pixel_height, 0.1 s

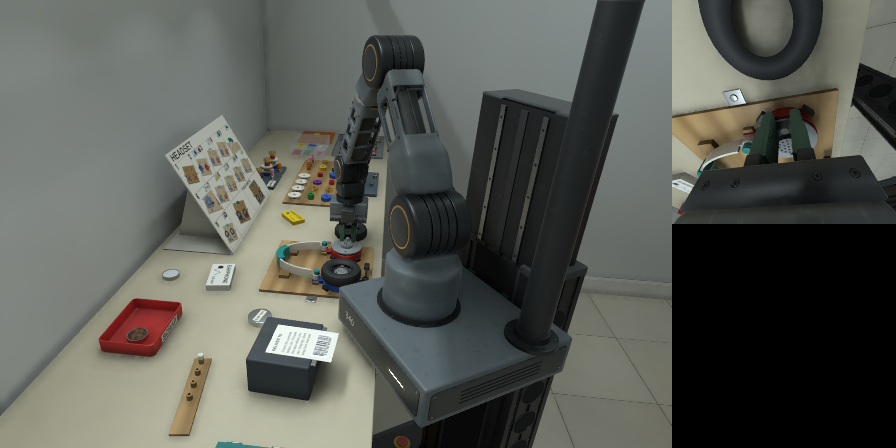R 49 582 1115, 0 100 -1, 99 -1 -12, 18. Base. Camera 621, 1 44 90, 100 -3 0

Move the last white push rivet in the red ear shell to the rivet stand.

R347234039500500500482 B500500500
